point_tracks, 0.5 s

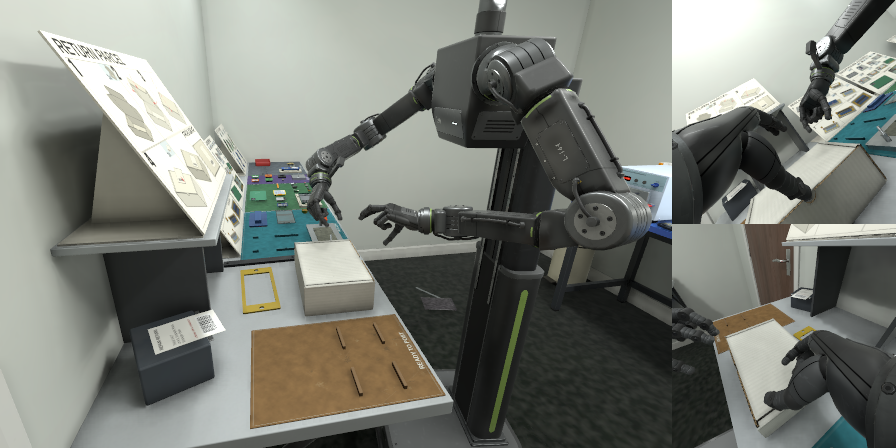R -9 -11 973, 54 84 -9, -64 34 -69, 27, tips 13 12 105, 13 68 106, 5 37 62, -8 34 56, -18 33 50. L 99 13 894, -70 54 47, 67 72 16, 78, tips 12 7 104, 20 -82 106, 5 -85 105, -8 -33 55, -18 -33 50. Base. Camera 1326, 2 -94 -35
0: (308.8, 183.2, 0.984)
1: (337.1, 216.2, 0.990)
2: (326.1, 221.8, 0.957)
3: (0.013, 0.012, 0.105)
4: (0.013, 0.068, 0.106)
5: (0.005, 0.037, 0.062)
6: (-0.008, 0.034, 0.056)
7: (-0.018, 0.033, 0.050)
10: (411.3, 201.0, 0.838)
11: (386.1, 241.6, 0.902)
12: (361.2, 214.0, 0.886)
13: (0.012, 0.007, 0.104)
14: (0.020, -0.082, 0.106)
15: (0.005, -0.085, 0.105)
16: (-0.008, -0.033, 0.055)
17: (-0.018, -0.033, 0.050)
base: (0.000, 0.000, 0.000)

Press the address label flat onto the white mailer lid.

0: (305.4, 181.5, 0.995)
1: (331.5, 215.1, 0.991)
2: (323.4, 218.9, 0.972)
3: (0.013, 0.020, 0.104)
4: (0.013, 0.058, 0.105)
6: (-0.008, 0.034, 0.055)
7: (-0.018, 0.033, 0.049)
10: (377.4, 207.2, 0.796)
11: (347.2, 246.9, 0.839)
12: (331.5, 232.6, 0.823)
13: (0.013, -0.015, 0.105)
14: (0.020, -0.064, 0.105)
15: (0.005, -0.062, 0.105)
17: (-0.018, -0.033, 0.051)
